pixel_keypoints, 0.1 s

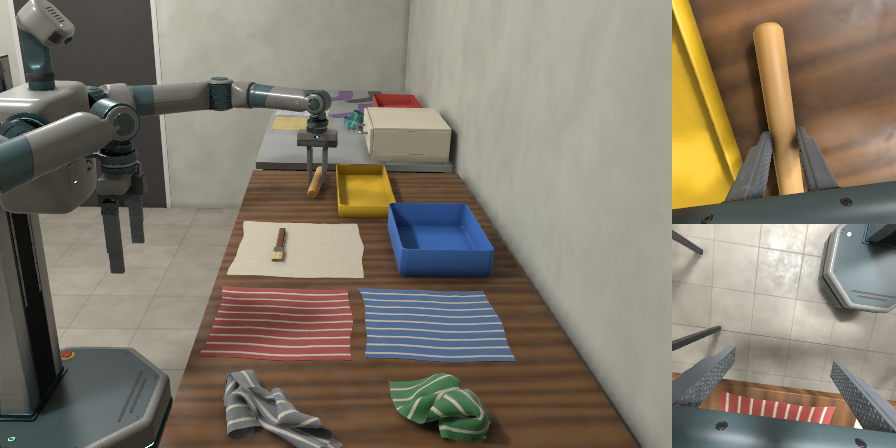R -406 53 1240, -3 93 37, -2 -37 93, 128. L -63 -147 2114, -2 93 37, -100 -5 6, 33. Base. Camera 676, 2 -93 -37

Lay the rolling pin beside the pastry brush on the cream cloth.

R287453500281564500303517500 L481379499477430498483430499 B500500500
